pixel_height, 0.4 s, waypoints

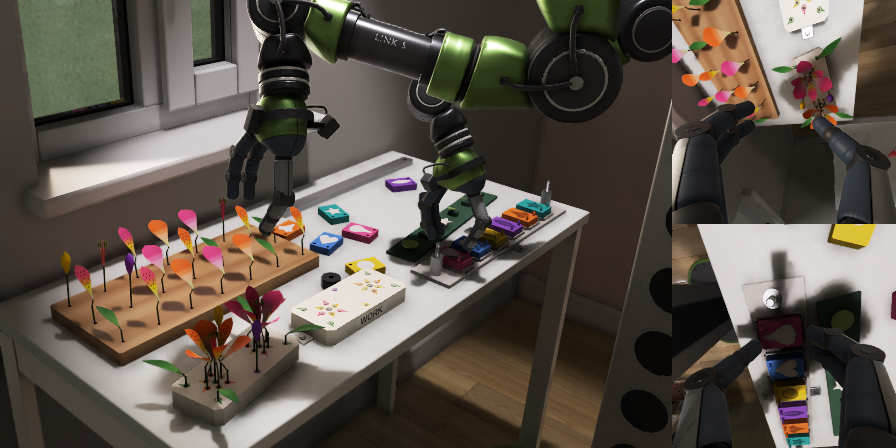R 215 550 1135, 0 100 0, -73 0 69, 48, tips 0 -33 145, 12 32 147, -12 32 147. L -88 387 868, -27 96 5, 47 18 -87, 64, tips 0 41 146, 12 -40 147, -12 -40 147. Base. Camera 608, 2 43 90, 100 -4 0

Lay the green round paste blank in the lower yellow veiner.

R410220063500561500501t500500500i500500500m500500500 L253204221500500500501t500499500i500500500m500500500 B500500500
